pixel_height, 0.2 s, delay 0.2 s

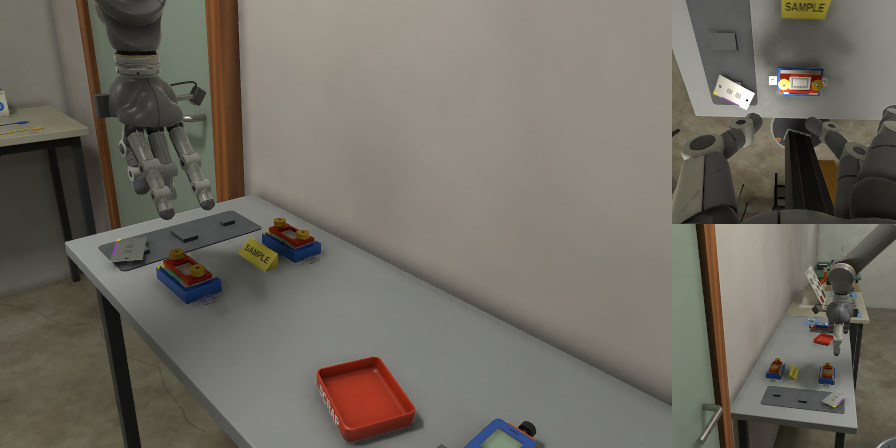R -279 288 748, 0 100 0, 66 0 -75, 59, tips 0 -42 176, 30 124 157, 0 40 178, -30 124 157. Camera 457, 2 41 91, 100 -4 0

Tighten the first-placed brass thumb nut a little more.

done
